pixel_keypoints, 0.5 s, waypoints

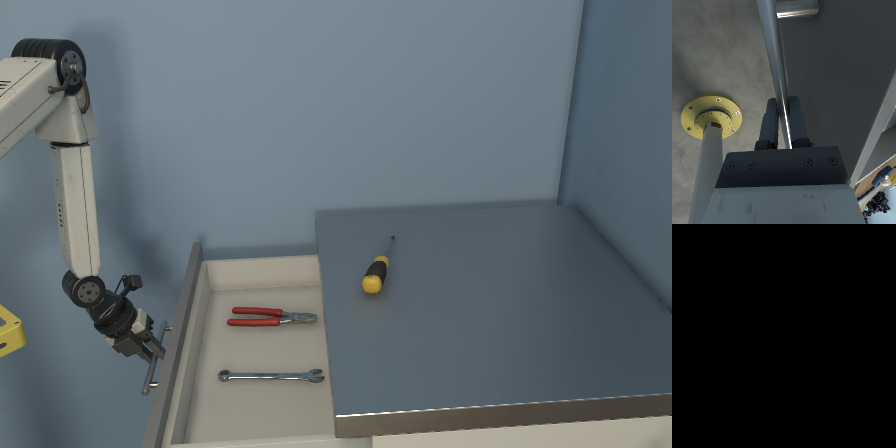R -315 229 1181, 46 69 57, 88 -45 -16, 12. Camera 1464, -2 -90 -44

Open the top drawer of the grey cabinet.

R247632498287699498296693500
